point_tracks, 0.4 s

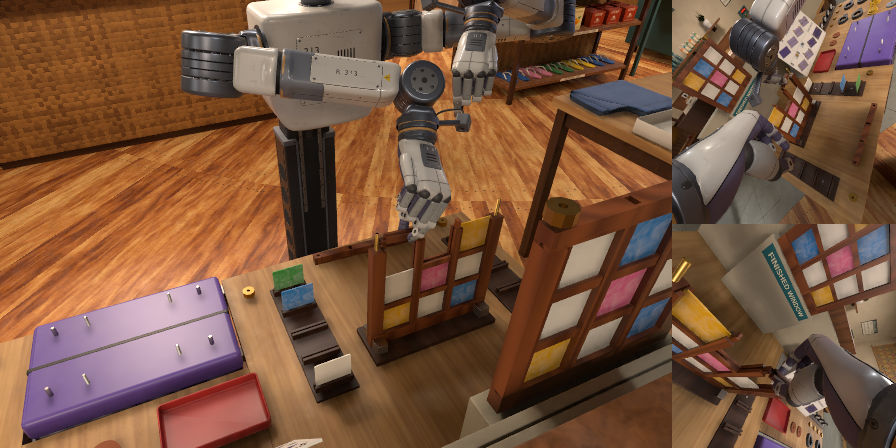R 117 10 744, -34 85 41, 39 53 -76, 3, tips 15 33 124, 16 58 125, 7 45 65, -10 43 57, -22 41 52. L 239 -225 905, 3 80 60, 30 -58 76, 3, tips 15 -34 124, 16 -60 125, 7 -44 74, -10 -40 66, -21 -39 59. Base. Camera 719, -3 -80 -60
0: (440.8, 161.3, 0.695)
1: (404.7, 225.3, 0.753)
2: (412.1, 233.1, 0.736)
3: (0.015, 0.033, 0.124)
4: (0.016, 0.058, 0.125)
5: (0.007, 0.045, 0.065)
6: (-0.010, 0.043, 0.057)
7: (-0.022, 0.041, 0.052)
10: (466.9, 43.1, 0.834)
11: (458.7, 104.7, 0.914)
12: (457.5, 109.3, 0.897)
13: (0.015, -0.034, 0.124)
14: (0.016, -0.060, 0.125)
15: (0.007, -0.044, 0.074)
16: (-0.010, -0.040, 0.066)
17: (-0.021, -0.039, 0.059)
base: (0.000, 0.000, 0.000)

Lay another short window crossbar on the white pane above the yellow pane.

0: (440.8, 167.6, 0.700)
1: (405.3, 231.0, 0.758)
2: (411.7, 237.8, 0.743)
3: (0.015, 0.039, 0.122)
4: (0.017, 0.051, 0.123)
7: (-0.021, 0.042, 0.052)
10: (466.8, 43.0, 0.833)
11: (458.7, 104.6, 0.914)
12: (457.5, 109.2, 0.897)
13: (0.016, -0.033, 0.124)
14: (0.015, -0.061, 0.125)
